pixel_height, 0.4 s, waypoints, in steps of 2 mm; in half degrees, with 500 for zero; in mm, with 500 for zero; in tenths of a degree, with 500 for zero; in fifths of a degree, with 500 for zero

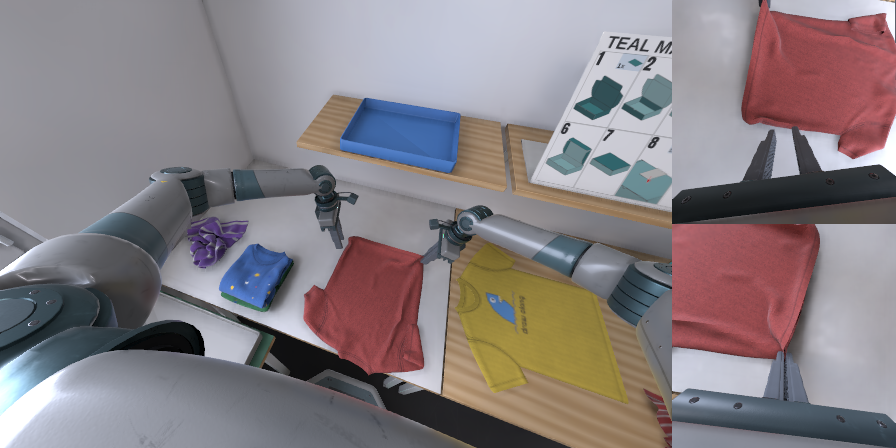R 319 772 435, -23 97 8, 32 0 95, 3. L 12 722 480, 21 97 -15, -13 -12 -98, 30. Base. Head 18 52. Camera 1594, 0 79 61, 100 0 0

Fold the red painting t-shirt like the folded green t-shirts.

R424259411500500500497 L342248442485476506500 B500500500
